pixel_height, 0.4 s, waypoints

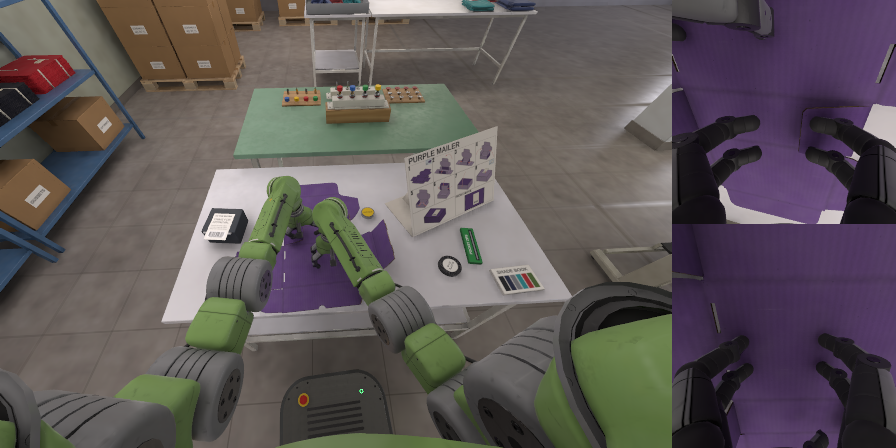R -18 750 411, -1 100 1, -99 -1 -13, 77, tips 19 -46 147, 18 46 147, -18 47 147, -18 -46 146. L -105 736 519, 17 98 13, -98 18 -10, 49, tips 18 33 132, 18 -32 131, -18 -32 130, -18 32 131. Base. Head -7 53. Camera 767, 0 80 60, 100 0 0

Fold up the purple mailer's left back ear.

R330261004499500499504t500501500i500505501m500500500r500506502 L308231023500500502500t501499500i500500500m500500500r500499501 B500500500
